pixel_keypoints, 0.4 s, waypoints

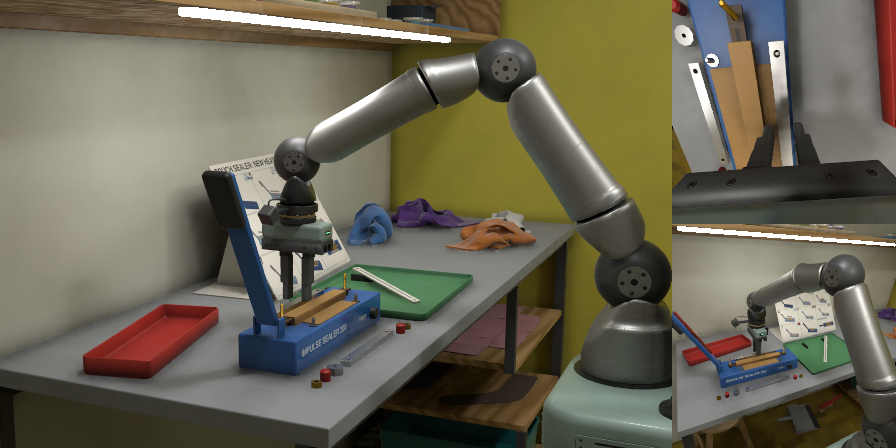R -65 115 1528, -1 99 16, -91 -7 41, 24. Camera 452, 1 -99 -17

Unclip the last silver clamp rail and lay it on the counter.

R461504501
